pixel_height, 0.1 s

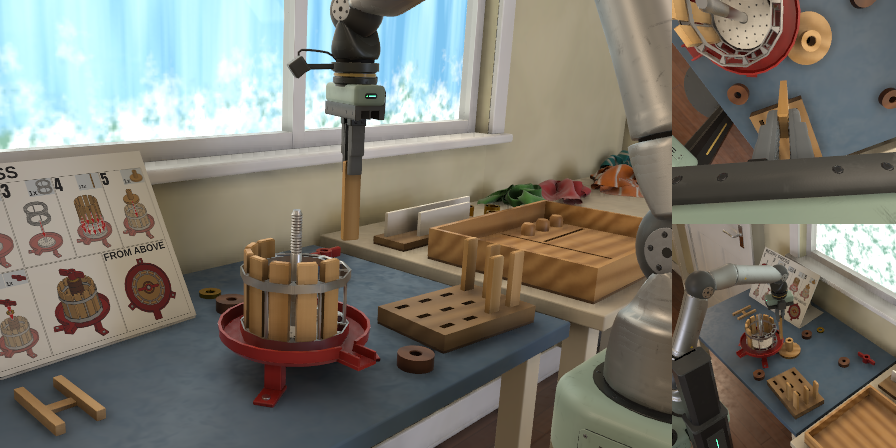R 29 158 1027, 1 100 0, -39 0 92, 9. Base. Camera 434, 1 23 97, 100 -3 0

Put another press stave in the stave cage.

R320151298500506501491 B500500500
